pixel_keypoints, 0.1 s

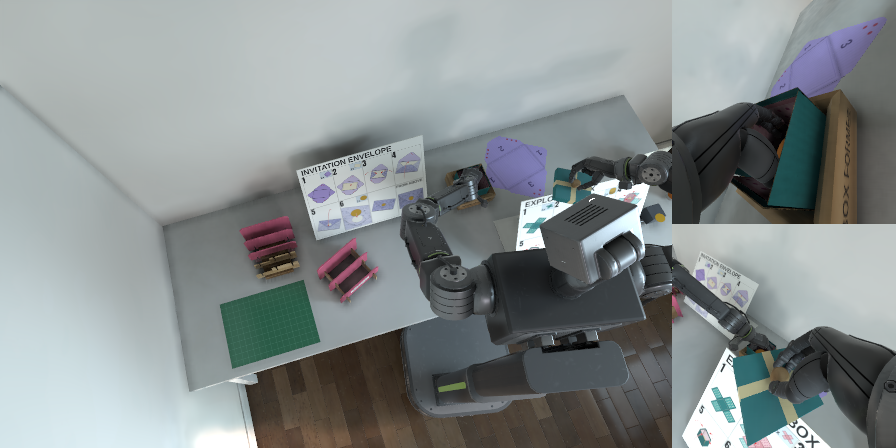R 681 -117 1306, -30 53 79, -52 -79 33, 16, tips 12 24 104, 20 51 105, 4 53 104, -8 36 47, -19 35 43. L 482 -139 1654, 5 25 97, -52 83 -19, 57, tips 13 -4 104, 20 -74 105, 5 -74 105, -8 -33 54, -18 -33 50. Base. Camera 1556, -5 -36 -93

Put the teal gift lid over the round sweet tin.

R770396500740441502735433498t502520493i498492497m500489495r500500500l500500500 L643417484629447486638425485t500499500i500500500m500501500r500500501l500500501 B500500500
